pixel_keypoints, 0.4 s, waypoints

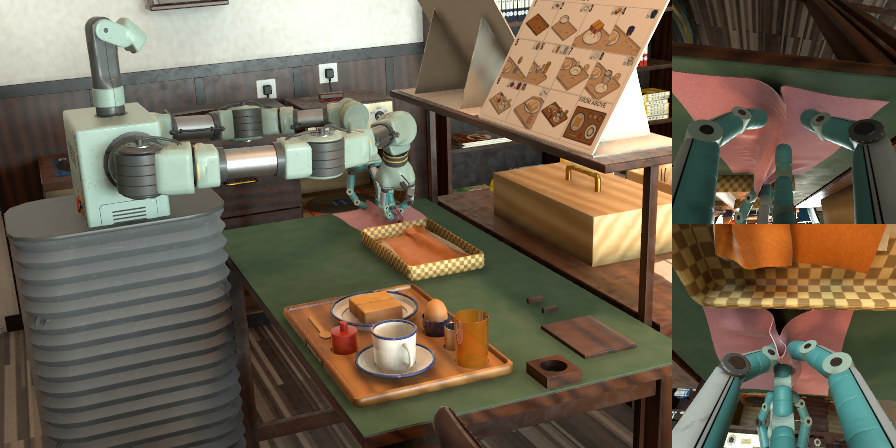R 143 -29 2250, 2 80 60, -98 -10 17, 0, tips 0 -6 148, 8 7 148, -7 2 148. L 100 -58 2418, 25 97 -2, 58 -14 80, 37, tips 0 27 146, 23 -13 146, -22 -13 146. Base. Camera 702, -6 -95 -30

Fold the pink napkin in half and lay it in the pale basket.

R558420500561482500553481500t500509496i489491494m512495493 L525402500543466502530470499t500500500i500499500m500500500 B500500500
